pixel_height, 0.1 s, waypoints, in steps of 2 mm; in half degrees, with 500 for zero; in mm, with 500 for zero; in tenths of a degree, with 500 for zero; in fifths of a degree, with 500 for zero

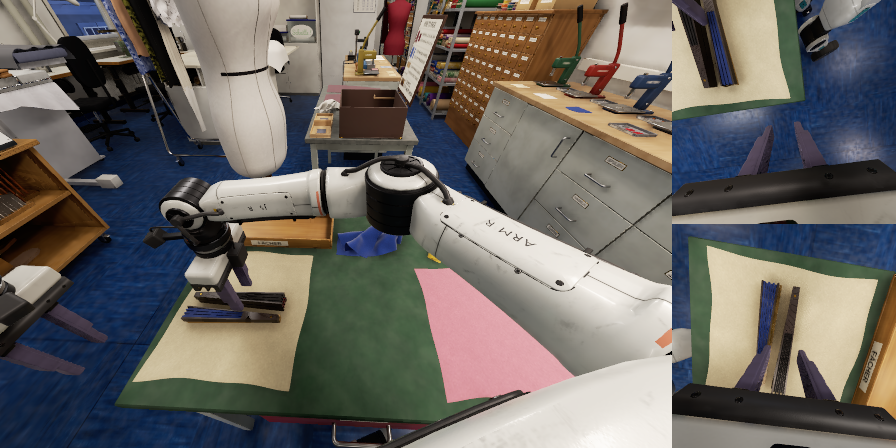R -216 464 265, 0 100 0, 4 0 100, 49. L -437 428 132, 0 100 0, -4 0 -100, 39. Base. Head -17 43. Camera 1296, 0 68 73, 100 0 0

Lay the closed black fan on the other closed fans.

R235296417500499500521 L084352433500500500500 B500500500 E498502
